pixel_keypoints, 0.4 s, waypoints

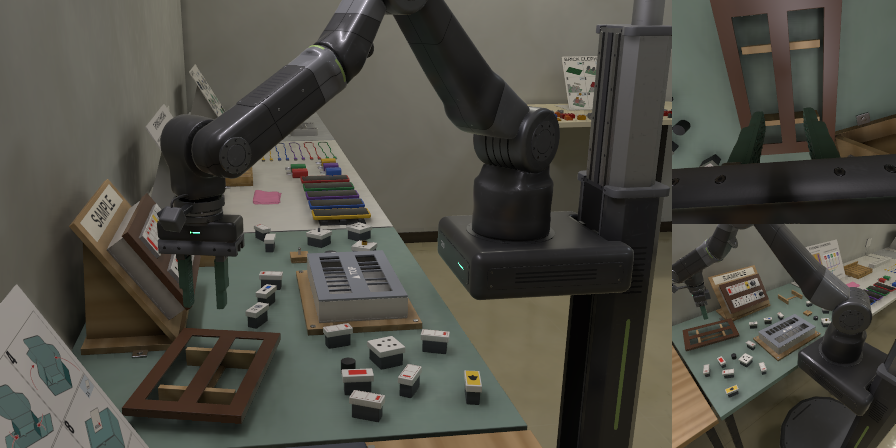R -188 107 1053, 0 96 29, -99 -3 13, 38. Base. Camera 544, -1 -96 -29

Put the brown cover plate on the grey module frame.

R368589530 B500500500
